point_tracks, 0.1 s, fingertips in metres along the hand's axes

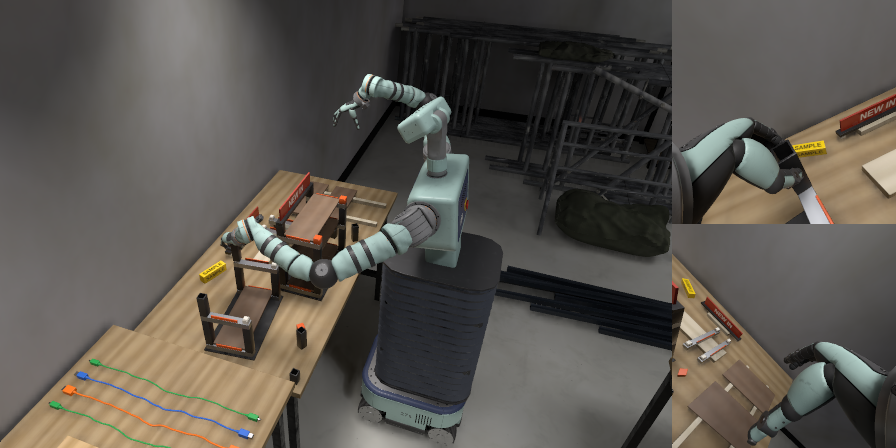R 43 -400 2029, -1 81 58, -94 -20 27, 81, tips 13 -10 103, 18 89 104, 3 90 105. L -357 82 1769, 7 51 86, 97 16 -18, 20, tips 14 -24 104, 17 -56 105, 3 -56 105. Base. Camera 1336, 1 -81 -59
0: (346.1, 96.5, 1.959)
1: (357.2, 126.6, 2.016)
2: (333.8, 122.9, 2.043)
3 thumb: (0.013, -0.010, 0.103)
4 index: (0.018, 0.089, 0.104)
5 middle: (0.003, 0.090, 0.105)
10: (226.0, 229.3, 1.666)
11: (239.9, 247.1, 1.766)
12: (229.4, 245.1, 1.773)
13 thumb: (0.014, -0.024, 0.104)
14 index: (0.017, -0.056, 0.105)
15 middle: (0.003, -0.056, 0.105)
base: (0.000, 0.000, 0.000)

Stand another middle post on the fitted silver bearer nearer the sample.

10: (226.2, 230.8, 1.669)
11: (238.2, 248.0, 1.770)
12: (231.5, 246.8, 1.774)
13 thumb: (0.016, -0.038, 0.100)
14 index: (0.018, -0.047, 0.102)
15 middle: (0.004, -0.052, 0.103)
